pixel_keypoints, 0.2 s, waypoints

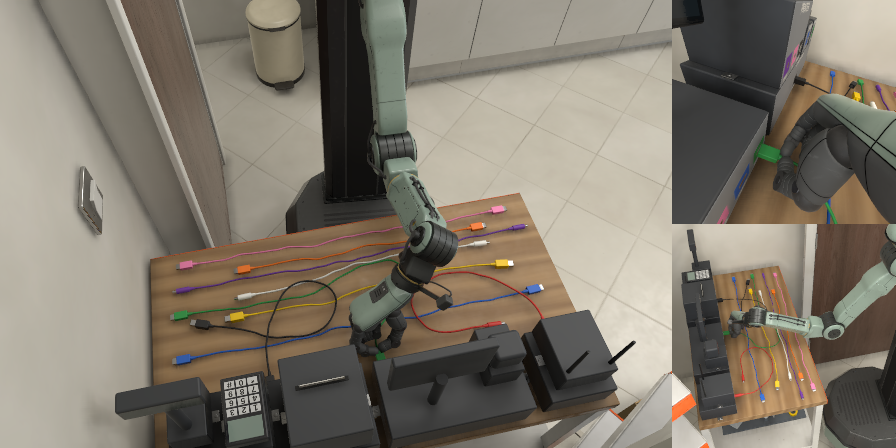R 84 258 1131, 9 83 55, -98 17 -9, 0, tips 21 46 128, 25 64 131, 8 53 79, -14 50 70. Base. Camera 1108, -2 -55 -84

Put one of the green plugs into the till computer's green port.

R540630494548695493539699493t505521486i505477484m500500499r500501499
